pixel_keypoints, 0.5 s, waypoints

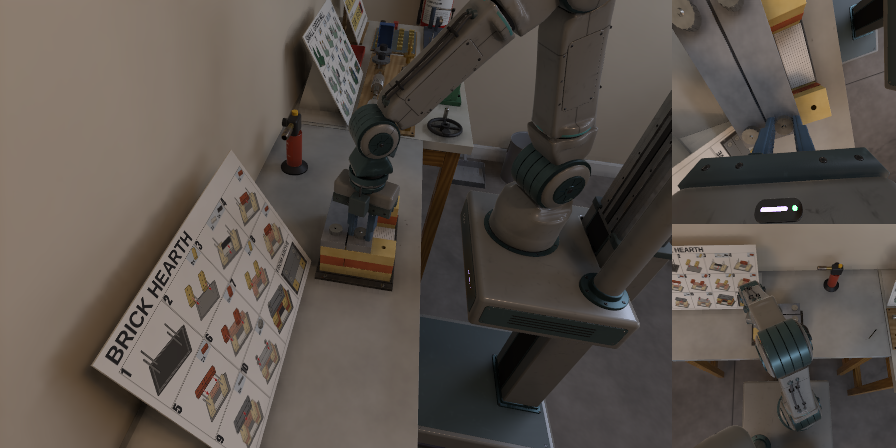R 49 14 823, -5 73 68, 91 32 -27, 25. Base. Camera 683, 6 -73 -68

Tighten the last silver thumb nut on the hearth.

R531436499517495514532524483 B500500500
